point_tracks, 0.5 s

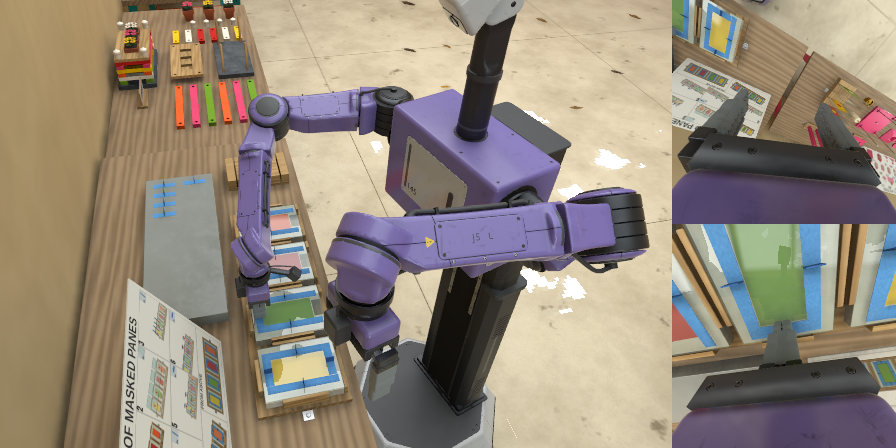R -182 208 1294, -3 73 68, 23 67 -71, 0. L 30 181 734, -2 73 68, 50 60 -63, 94. Base. Camera 1054, 2 -73 -68
0: (254.7, 276.9, 1.212)
1: (257.8, 307.3, 1.301)
2: (259.0, 314.0, 1.287)
10: (362.2, 301.1, 0.652)
11: (380.2, 391.5, 0.698)
12: (336.0, 327.4, 0.769)
base: (0.000, 0.000, 0.000)

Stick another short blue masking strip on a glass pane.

0: (254.3, 278.0, 1.215)
1: (257.5, 306.4, 1.308)
2: (259.3, 317.3, 1.285)
10: (362.0, 301.2, 0.652)
11: (380.0, 391.7, 0.698)
12: (335.8, 327.5, 0.769)
